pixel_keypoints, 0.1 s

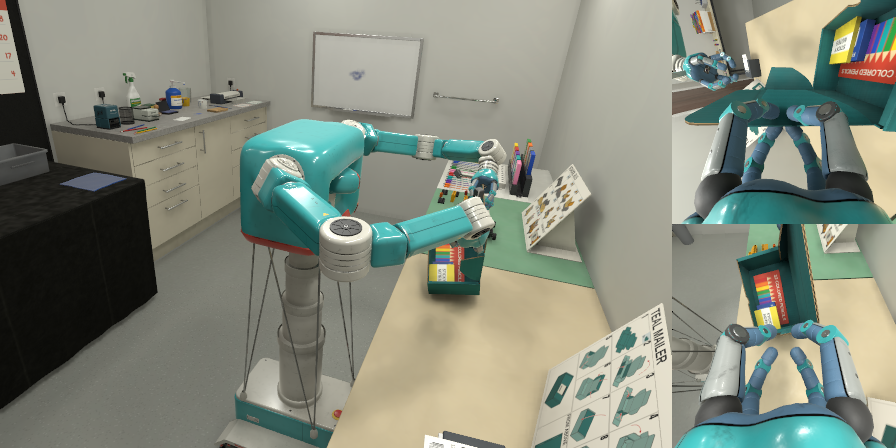R 336 33 1072, 26 21 94, 47 83 -32, 26, tips 0 -20 123, 20 0 123, 0 20 123, -20 0 123. L 432 -54 1276, -35 82 -45, -53 22 82, 12, tips 0 14 120, 16 0 119, 0 -11 120, -12 0 120. Base. Camera 1511, 5 -91 -41

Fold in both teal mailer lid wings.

R633504500625505501637532499t500500500i499500500m500500500r500500500 L649426500638473497645470503t500499499i497500498m500499499r504500497 B500500500
